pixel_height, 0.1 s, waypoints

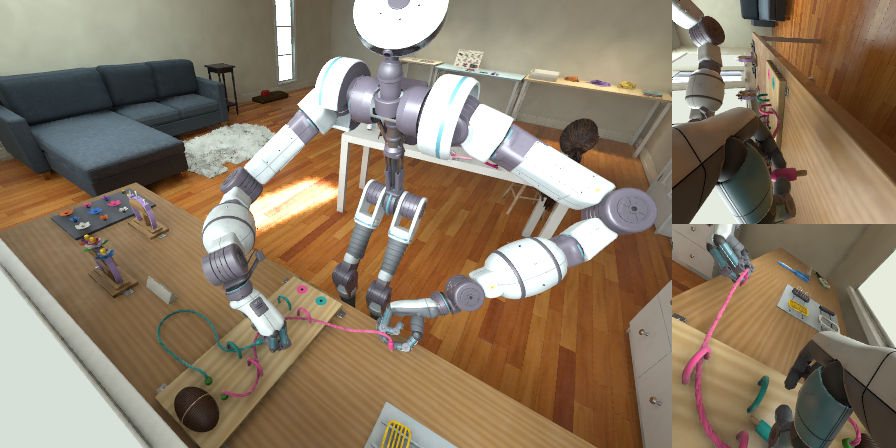R -139 747 485, -3 100 3, 77 4 -64, 13, tips 25 34 133, 26 82 135, 9 54 92. L 186 756 485, -47 57 -68, 83 1 -56, 3, tips 23 -40 134, 27 -72 136, 9 -55 82. Base. Camera 813, 3 59 81, 100 -5 0

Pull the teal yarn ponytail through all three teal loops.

R259337058506519505495t499502499i500497499m500500499 L388345057500500500497t500496499i500503499m500500500 B500500500
